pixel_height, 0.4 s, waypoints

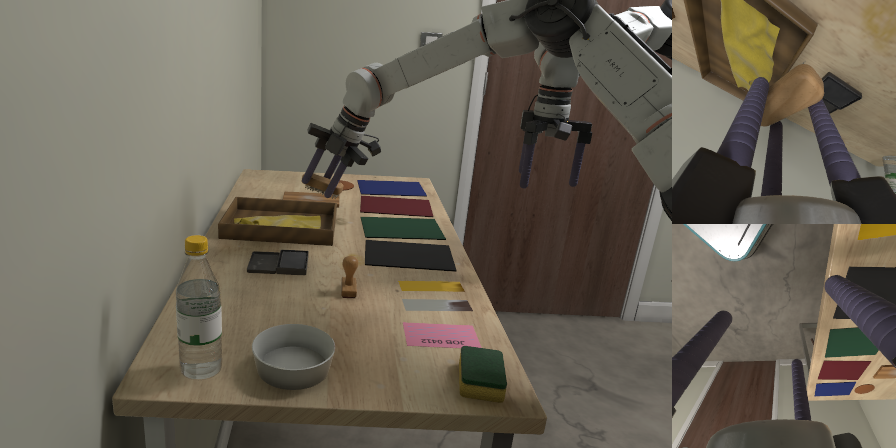R 444 328 1183, 0 100 0, -71 0 -70, 116. L -16 388 1258, -39 91 15, 57 36 -74, 52. Camera 540, 2 36 93, 100 -5 0

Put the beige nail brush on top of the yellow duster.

R539176212 L305188116500509503489
